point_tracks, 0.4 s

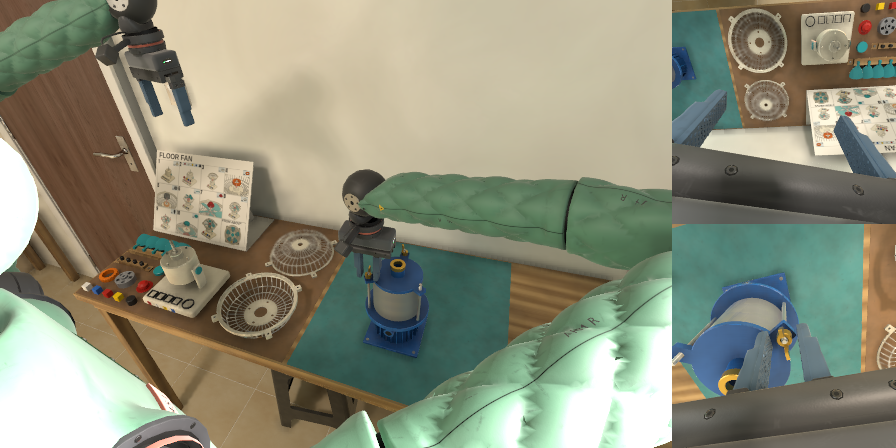R 72 108 815, 8 80 59, -93 -16 34, 27. L -338 -225 753, 9 80 59, -78 -32 54, 110. Base. Camera 1571, -8 -80 -59
0: (365.8, 228.8, 0.744)
1: (377.5, 273.8, 0.807)
2: (357.3, 269.4, 0.824)
10: (147.7, 50.2, 0.682)
11: (154.1, 108.7, 0.788)
12: (188.0, 118.5, 0.717)
base: (0.000, 0.000, 0.000)

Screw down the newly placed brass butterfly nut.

0: (365.4, 223.0, 0.735)
1: (377.6, 269.0, 0.798)
2: (356.8, 264.6, 0.815)
10: (147.7, 50.1, 0.682)
11: (154.2, 108.6, 0.788)
12: (188.1, 118.5, 0.717)
